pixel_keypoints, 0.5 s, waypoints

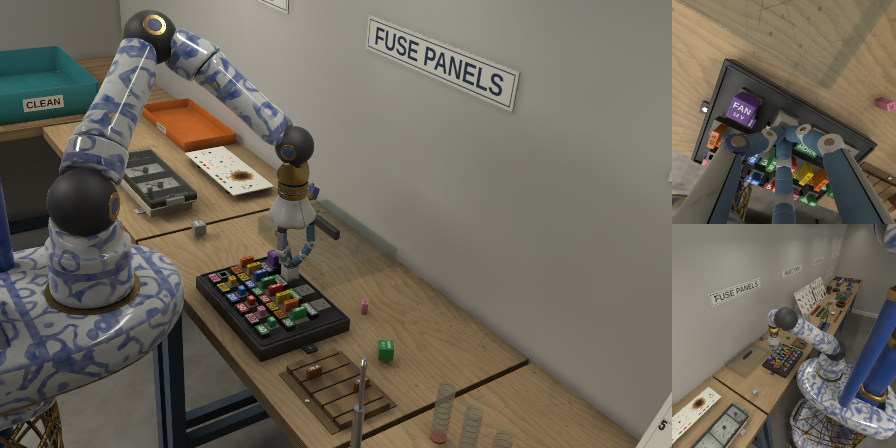R -93 72 1513, -6 87 49, 56 43 -71, 1, tips 0 -8 147, 8 5 147, -7 4 147. Base. Camera 874, 7 -88 -48

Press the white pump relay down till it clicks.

R467468491459541493469551488t500492499i507504499m493504499 B500500500
